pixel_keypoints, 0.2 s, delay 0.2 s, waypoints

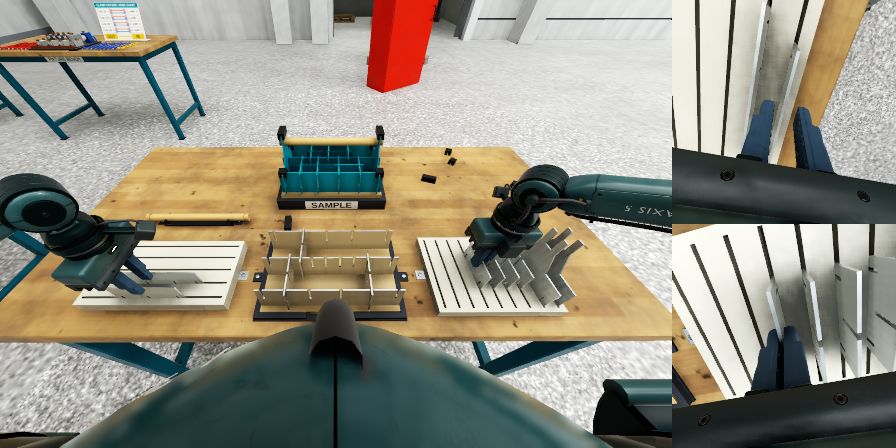R 323 83 523, 0 67 74, 100 -1 1, 3. L -381 112 450, 0 67 74, 0 74 -67, 20. Base. Head 0 48. Camera 508, 0 -67 -74

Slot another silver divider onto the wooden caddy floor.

R676489463641545469649545469 L256528500299599500310571500 B500500500
